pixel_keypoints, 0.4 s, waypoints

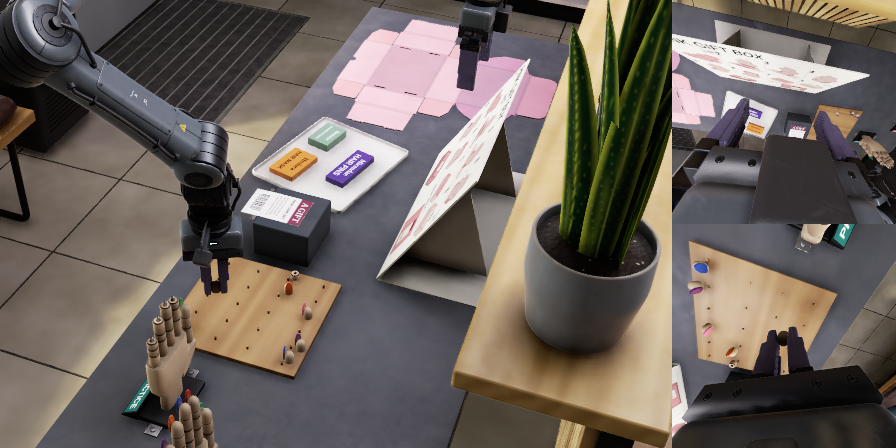R -198 98 1561, -2 77 63, -99 8 -13, 15. L 229 -260 1575, -3 78 63, -35 58 -73, 94. Base. Camera 1163, 3 -77 -63

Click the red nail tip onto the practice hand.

R349483416361576418349573423 L645166500
